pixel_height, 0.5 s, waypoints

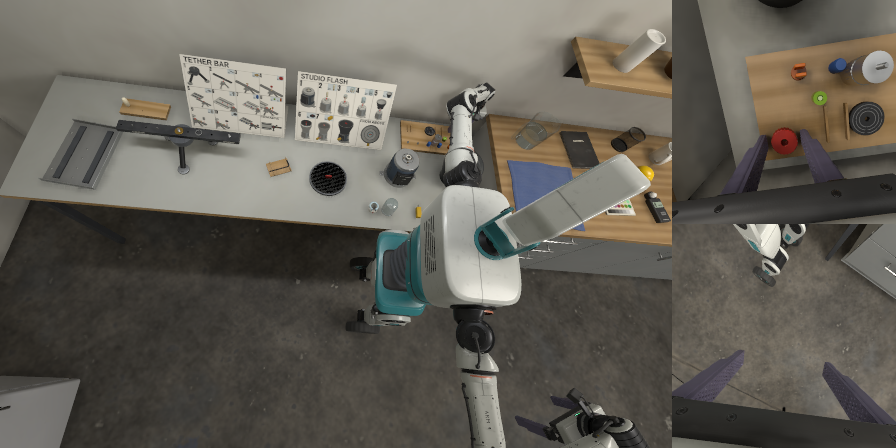R 735 964 -210, 0 100 0, 93 0 36, 128. L 762 1185 984, 0 100 0, -100 0 5, 53. Base. Camera 1218, 12 93 35, 99 -12 0

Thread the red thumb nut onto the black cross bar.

R538410254 L455129034500500500456 B500500500
